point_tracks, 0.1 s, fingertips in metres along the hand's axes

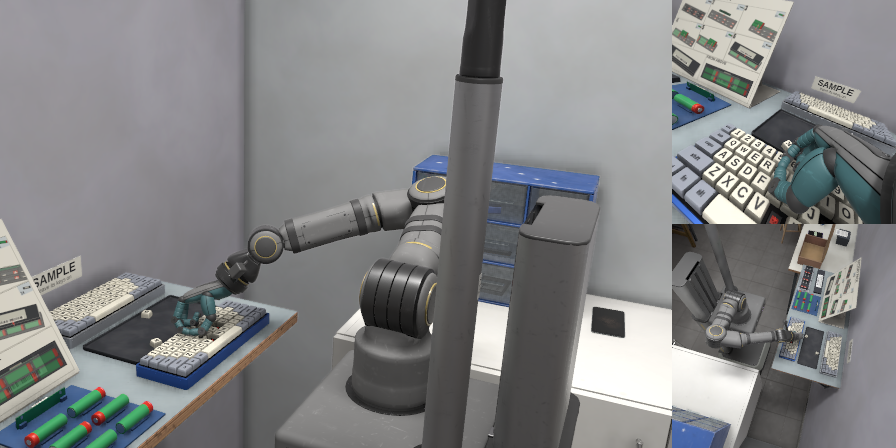R -263 204 1307, -17 97 -20, -95 -11 30, 0, tips 16 33 90, 17 42 91, 5 37 58. Base. Camera 635, 4 -95 -31
0: (201.9, 271.1, 1.331)
1: (192.8, 337.6, 1.304)
2: (183.0, 335.8, 1.310)
3 thumb: (0.016, 0.033, 0.090)
4 index: (0.017, 0.042, 0.091)
5 middle: (0.005, 0.037, 0.058)
base: (0.000, 0.000, 0.000)

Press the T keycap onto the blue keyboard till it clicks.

0: (201.7, 270.1, 1.329)
1: (193.0, 336.6, 1.302)
2: (182.9, 334.9, 1.308)
3 thumb: (0.015, 0.035, 0.090)
4 index: (0.017, 0.040, 0.090)
5 middle: (0.005, 0.036, 0.057)
